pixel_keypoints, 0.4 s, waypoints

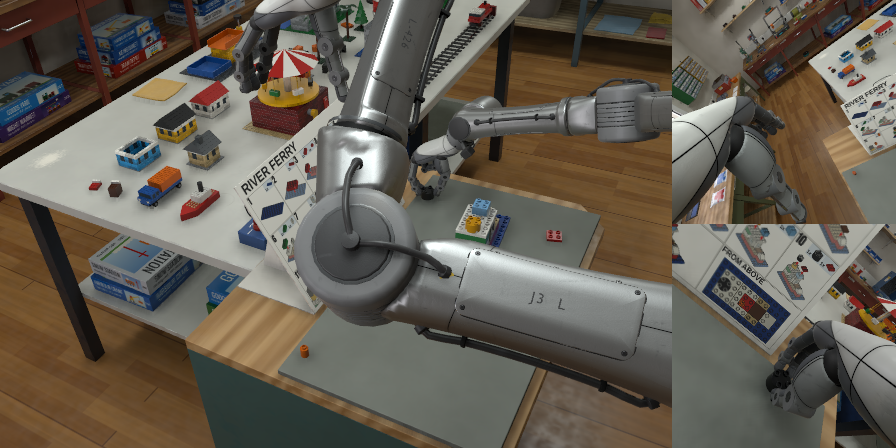R 220 -82 1612, 6 80 60, -91 -20 35, 23, tips 16 32 133, 27 72 135, 7 71 135, -11 45 61. L -43 -173 829, 7 80 60, 90 21 -37, 104, tips 9 10 133, 25 -112 135, 6 -113 135, -11 -113 131. Base. Camera 957, -6 -80 -60

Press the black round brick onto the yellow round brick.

R597365472602435474589431472t502526491i497484495m499487495r500501500 L454144500 B500500500
